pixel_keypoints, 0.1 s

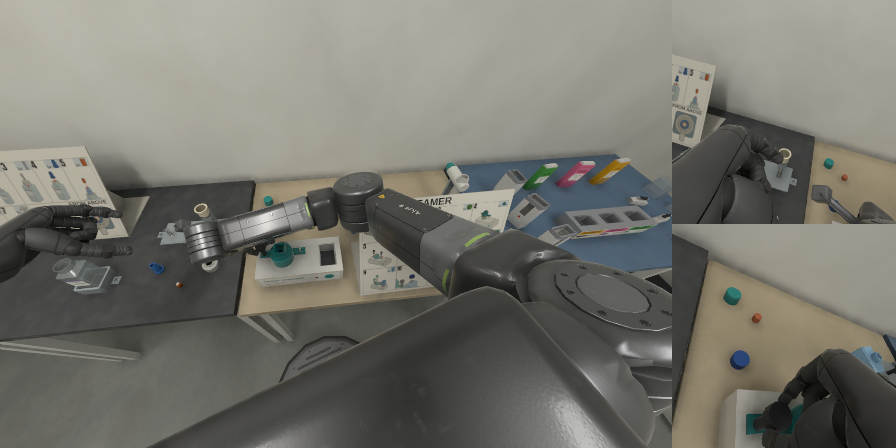R -219 64 646, 0 58 82, 39 -75 53, 15, tips 16 27 125, 15 68 126, 7 45 63, -9 42 56, -22 42 50. L -378 12 386, 56 6 82, 61 65 -46, 54, tips 16 0 125, 15 -93 126, 6 -44 74, -10 -40 66, -22 -39 59. Base. Head -23 54. Camera 692, 0 -58 -81

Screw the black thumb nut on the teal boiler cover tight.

R411495500422542495425521505t499497500i500503500m500500500r500501500l500500501 L155505500285533497278488503t500500500i500500500m500500500r500500499l500500500 B500500500 E500500
